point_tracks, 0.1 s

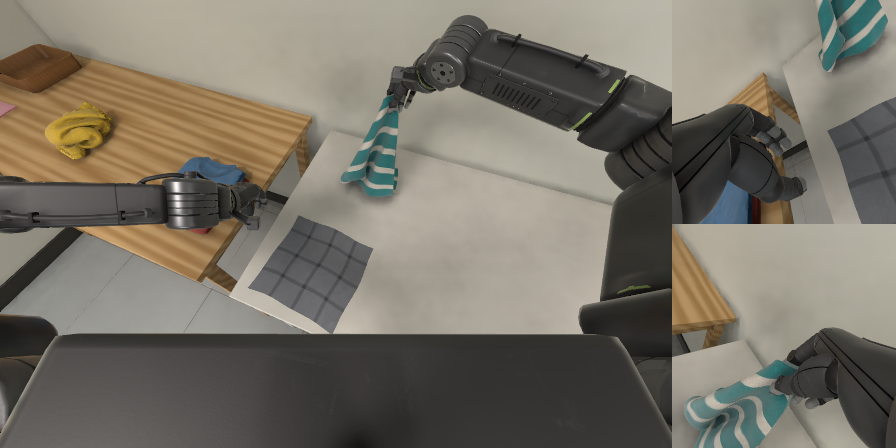R 130 -273 554, -18 43 88, -11 -90 42, 0, tips 13 38 105, 20 46 107, 1 44 106, -11 38 102, -23 40 92. L -179 -23 538, 0 50 87, -17 85 -49, 34, tips 12 -16 105, 18 -63 105, 3 -63 105, -11 -63 102, -23 -64 92. Base. Head 0 60. Camera 1404, 0 -50 -87
0: (414.6, 52.7, 0.448)
1: (390.8, 110.1, 0.550)
2: (389.1, 104.2, 0.558)
3: (0.013, 0.038, 0.105)
4: (0.020, 0.046, 0.107)
5: (0.001, 0.044, 0.106)
6: (-0.011, 0.038, 0.102)
7: (-0.023, 0.040, 0.092)
10: (238.3, 178.2, 0.434)
11: (252.9, 223.0, 0.525)
12: (260.8, 203.3, 0.551)
13: (0.012, -0.016, 0.105)
14: (0.018, -0.063, 0.105)
15: (0.003, -0.063, 0.105)
16: (-0.011, -0.063, 0.102)
17: (-0.023, -0.064, 0.092)
base: (0.000, 0.000, 0.000)
head: (0.002, 1.048)

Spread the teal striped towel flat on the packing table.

0: (419.6, 33.0, 0.421)
1: (393.6, 97.2, 0.523)
2: (391.7, 91.2, 0.531)
3: (0.016, 0.069, 0.089)
4: (0.016, 0.027, 0.098)
5: (0.004, 0.034, 0.101)
6: (-0.010, 0.038, 0.102)
10: (231.9, 166.6, 0.407)
11: (248.4, 215.8, 0.498)
12: (256.9, 195.5, 0.525)
15: (0.003, -0.062, 0.105)
17: (-0.023, -0.065, 0.092)
head: (0.000, 1.048)
